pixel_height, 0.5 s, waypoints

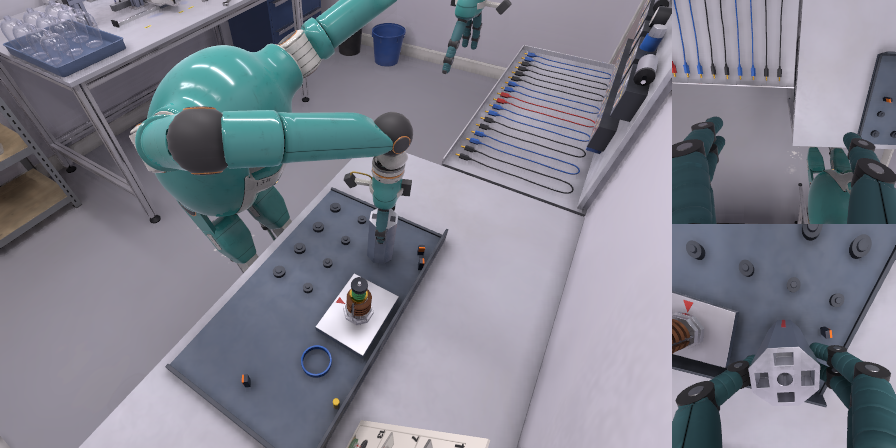R 87 617 529, 1 100 0, 21 0 98, 52, tips 0 -34 145, 12 35 147, -12 35 146. L 287 427 905, 0 100 0, -55 0 -83, 126, tips 0 75 145, 12 -74 147, -12 -74 147. Base. Camera 728, -2 76 65, 100 2 0

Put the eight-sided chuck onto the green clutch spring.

R383212153500503500485t500523494i500480495m500479495 L458053301 B500500500
